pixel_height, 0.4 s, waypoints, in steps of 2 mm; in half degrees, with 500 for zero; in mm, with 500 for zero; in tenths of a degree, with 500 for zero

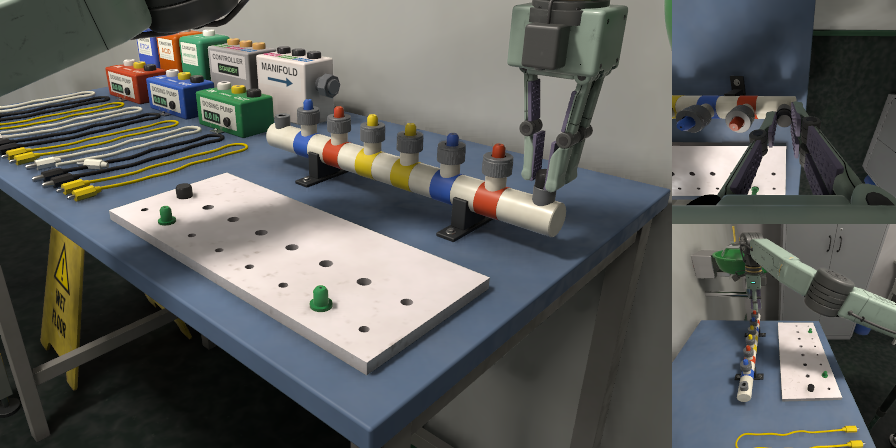R 204 204 556, 0 100 0, 71 0 -70, 18. Base. Camera 1099, -1 43 90, 100 2 0

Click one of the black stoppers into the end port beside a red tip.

R545176441500500500492 B500500500
